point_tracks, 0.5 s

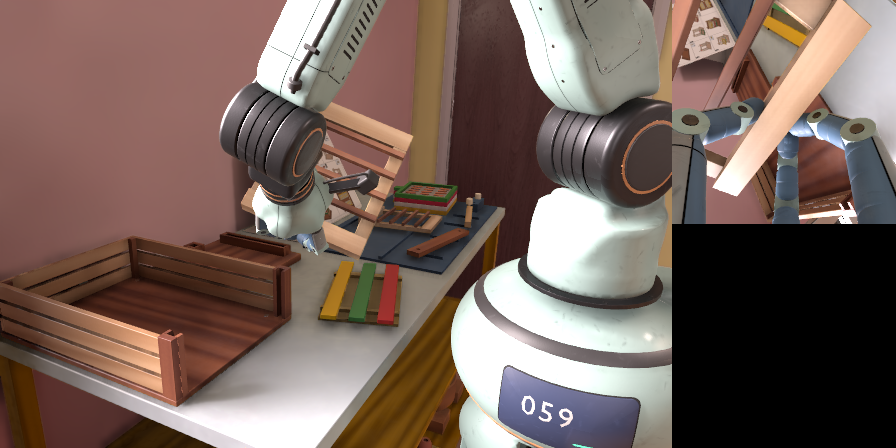R -47 7 704, 4 35 94, -35 88 -32, 16, tips 0 -25 146, 5 9 141, -8 9 142. Base. Camera 1253, 2 -96 -30
0: (290.3, 192.2, 0.591)
1: (305.6, 216.5, 0.709)
2: (295.9, 239.9, 0.698)
3: (0.000, -0.025, 0.146)
4: (0.005, 0.009, 0.141)
5: (-0.008, 0.009, 0.142)
base: (0.000, 0.000, 0.000)

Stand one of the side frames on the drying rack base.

0: (272.2, 179.6, 0.650)
1: (295.5, 204.3, 0.766)
2: (286.0, 214.7, 0.763)
3: (0.000, -0.004, 0.136)
4: (0.002, -0.007, 0.135)
5: (-0.005, -0.006, 0.136)
